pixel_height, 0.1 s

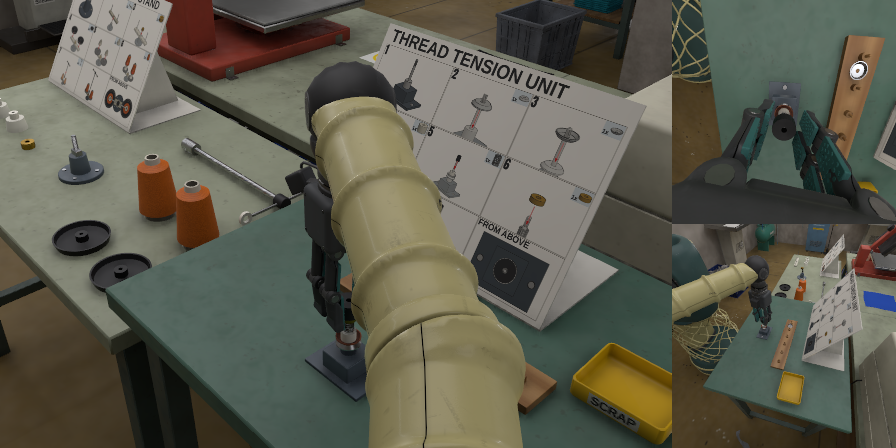R 13 515 641, 0 100 1, 87 -1 49, 36. Camera 620, 0 54 84, 100 0 0

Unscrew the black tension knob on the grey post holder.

R348299105500500500481
